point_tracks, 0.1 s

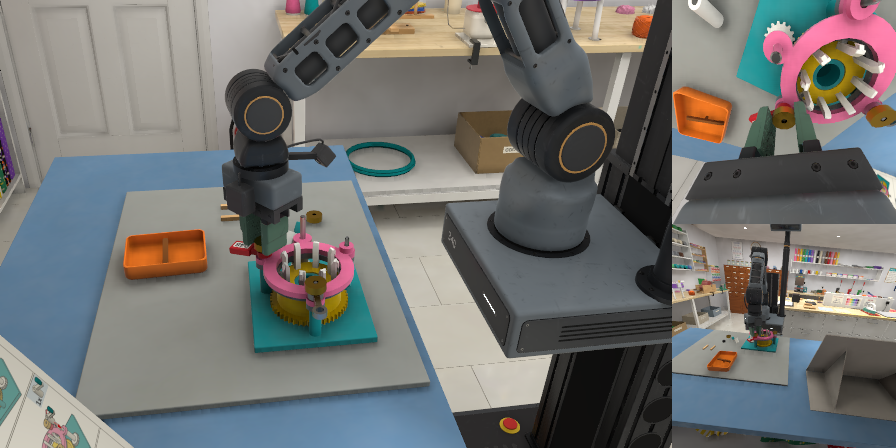R -96 18 863, -1 85 52, 76 35 -55, 26. Base. Camera 573, 3 -86 -52
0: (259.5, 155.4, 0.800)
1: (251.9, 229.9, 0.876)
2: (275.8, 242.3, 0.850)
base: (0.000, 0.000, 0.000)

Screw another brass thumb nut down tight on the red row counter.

0: (260.5, 155.9, 0.799)
1: (254.4, 225.9, 0.884)
2: (274.0, 247.5, 0.840)
